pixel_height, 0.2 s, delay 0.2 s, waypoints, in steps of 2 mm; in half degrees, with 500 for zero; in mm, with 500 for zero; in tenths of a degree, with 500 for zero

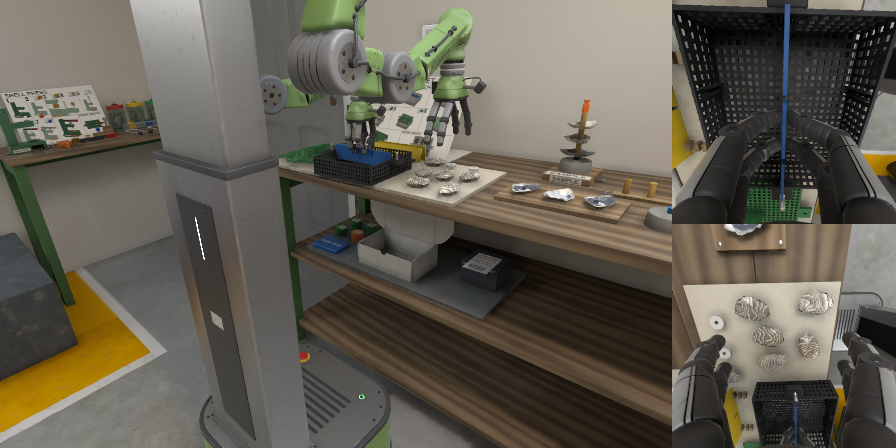R 286 229 1079, 0 100 0, -69 0 -72, 126, tips 18 -74 147, 18 74 147, -18 74 147, -18 -74 147. L 64 297 1258, 0 100 0, -68 0 -73, 0, tips 18 6 146, 18 -7 147, -18 -7 146, -18 6 146. Base. Camera 1180, -2 40 92, 100 6 0

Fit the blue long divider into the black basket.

R447134475500502500500 L361152436t500472482i500540470m500537472r500463472 B500500500
